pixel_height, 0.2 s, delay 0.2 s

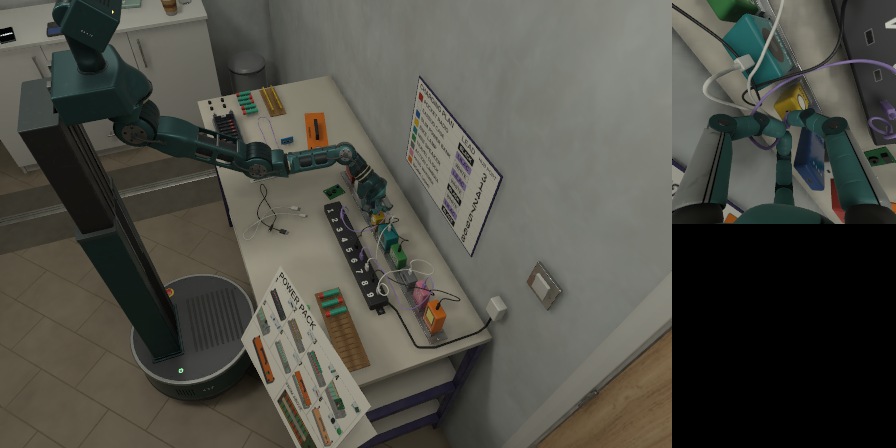R 156 1197 1061, 28 96 3, -73 19 66, 4, tips 0 -7 135, 12 7 152, -9 5 137. Base. Camera 1298, 1 77 64, 100 -1 0

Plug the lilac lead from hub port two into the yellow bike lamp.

R378207104500500500496t500510492i496498502m516490486
